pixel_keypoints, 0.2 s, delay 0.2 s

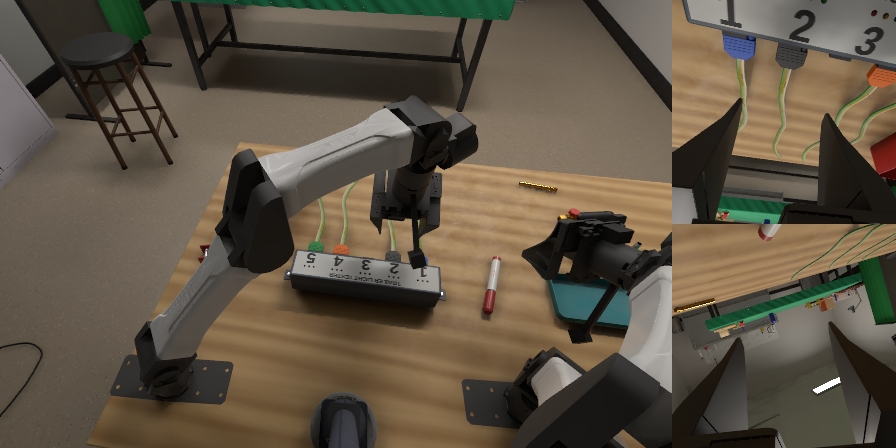R 374 53 616, -27 -38 89, -96 8 -26, 75. L 121 16 664, 4 37 93, -99 -12 9, 70. Camera 1439, 0 -62 -78

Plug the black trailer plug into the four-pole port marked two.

done
